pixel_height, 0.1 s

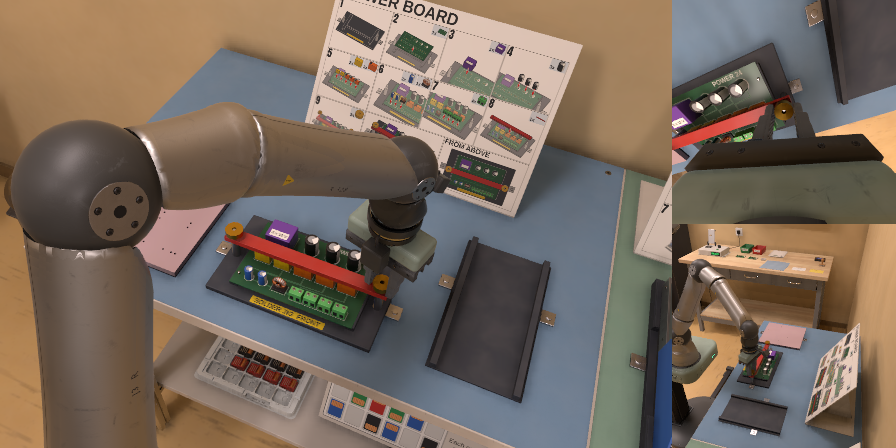R 105 696 491, 0 100 0, 78 0 -63, 27. Base. Camera 760, 4 76 65, 100 -6 0

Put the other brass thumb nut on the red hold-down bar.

R381280063500499500510 B500500500
